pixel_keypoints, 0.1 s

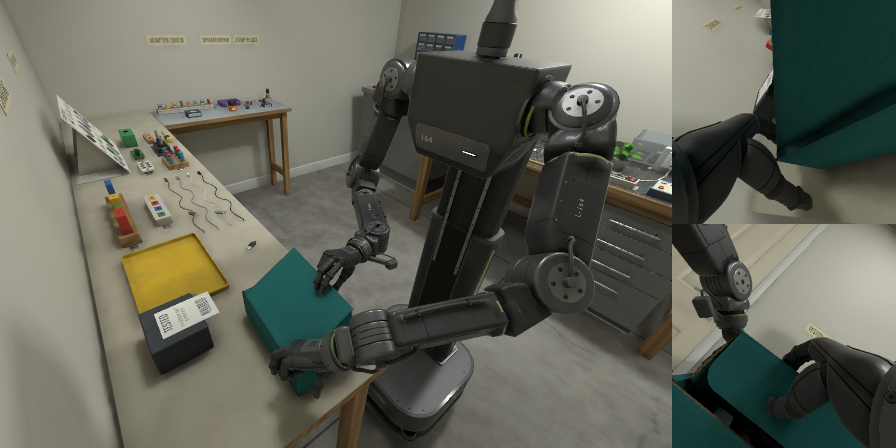R -20 142 660, -52 83 -18, -39 -43 -81, 38, tips 12 16 104, 20 67 105, 5 66 105, -8 35 51, -18 34 46. L -73 289 570, -29 89 35, 87 40 -28, 75, tips 13 5 104, 20 -83 105, 5 -83 106, -8 -34 56, -18 -33 50. Base. Camera 627, 4 -82 -57

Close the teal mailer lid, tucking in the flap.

R520533515497607513487599522t500501500i499500500m500498500r500499502l500500502 L477657498480751499440712498t501500500i500501500m500500500r500500500l500500501 B500500500
